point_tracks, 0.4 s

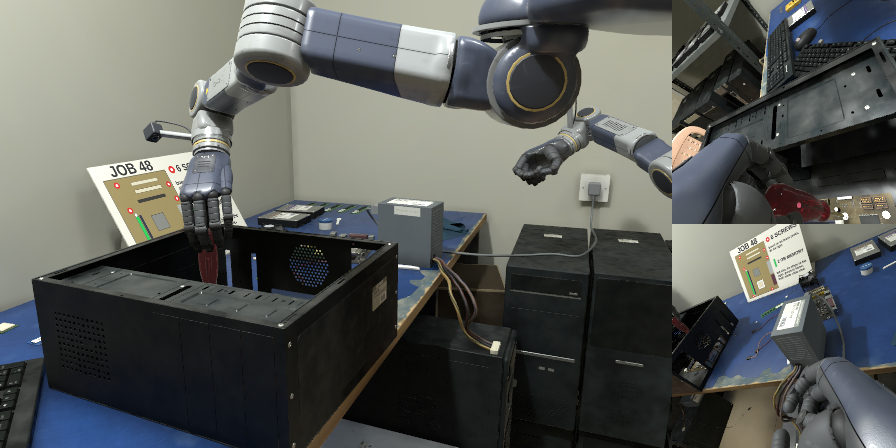R 467 -108 1236, -30 67 -68, -86 12 50, 7, tips 17 31 106, 18 63 108, 6 44 74, -10 40 66, -21 39 59. L -209 26 848, 8 96 27, 2 -27 96, 23, tips 15 -29 124, 20 -67 125, 4 -68 125, -13 -62 121, -28 -65 109. Base. Camera 411, -2 -97 -24
0: (537.7, 146.8, 1.317)
1: (541.6, 175.5, 1.229)
2: (529.3, 177.4, 1.242)
3: (0.017, 0.031, 0.106)
4: (0.018, 0.063, 0.108)
5: (0.006, 0.044, 0.074)
6: (-0.010, 0.040, 0.066)
7: (-0.021, 0.039, 0.059)
10: (192.8, 165.1, 0.815)
11: (207.3, 235.4, 0.868)
12: (200.4, 243.5, 0.827)
13: (0.015, -0.029, 0.124)
14: (0.020, -0.067, 0.125)
15: (0.004, -0.068, 0.125)
16: (-0.013, -0.062, 0.121)
17: (-0.028, -0.065, 0.109)
base: (0.000, 0.000, 0.000)

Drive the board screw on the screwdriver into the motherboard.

0: (537.7, 146.8, 1.316)
1: (541.6, 175.5, 1.229)
2: (529.3, 177.4, 1.242)
4: (0.017, 0.064, 0.108)
10: (192.8, 166.4, 0.814)
11: (206.2, 238.1, 0.860)
12: (201.8, 243.4, 0.833)
13: (0.019, -0.067, 0.106)
14: (0.021, -0.045, 0.117)
15: (0.005, -0.050, 0.117)
16: (-0.013, -0.063, 0.121)
17: (-0.028, -0.066, 0.109)
